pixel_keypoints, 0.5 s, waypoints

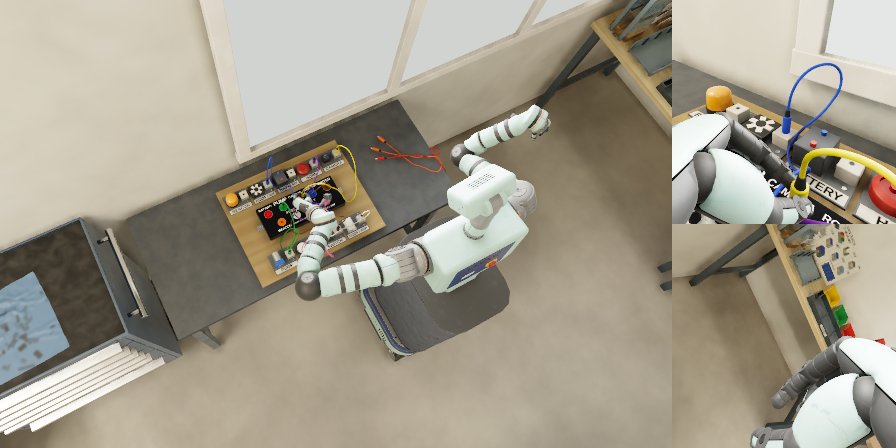R 771 -337 1919, 9 52 85, 79 -56 26, 11, tips 13 23 104, 13 55 105, 5 37 62. L -127 -112 1918, 3 -48 88, 99 10 2, 2, tips 12 -29 104, 13 -49 105, 6 -38 52. Base. Camera 2694, 7 -33 -94

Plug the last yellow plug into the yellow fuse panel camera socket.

R708334500696370500702364500t500500500i499501500m500500500 L461480507466459507463458507t501491497i501508497m500500500 B500500500
